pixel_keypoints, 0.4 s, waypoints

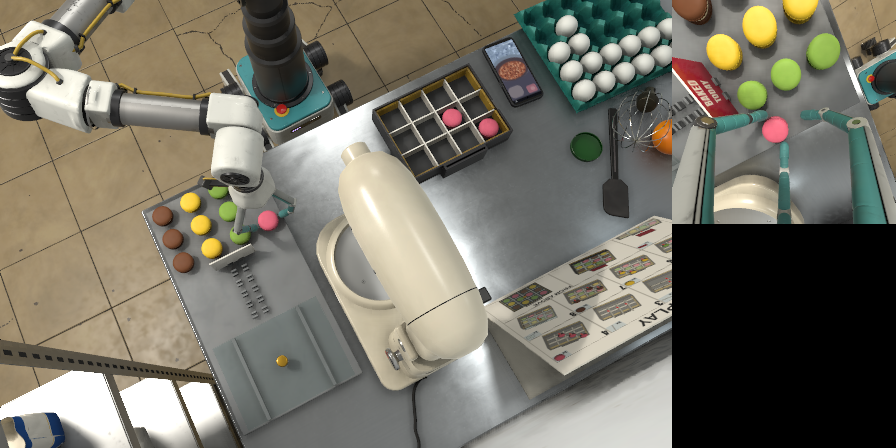R -148 -23 1222, 3 28 96, 54 -81 22, 57, tips 0 -35 199, 30 18 199, -30 18 200. Base. Camera 1189, -3 -28 -96

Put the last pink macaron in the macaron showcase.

R419454500419501501438463499t500505500i495498500m504497499
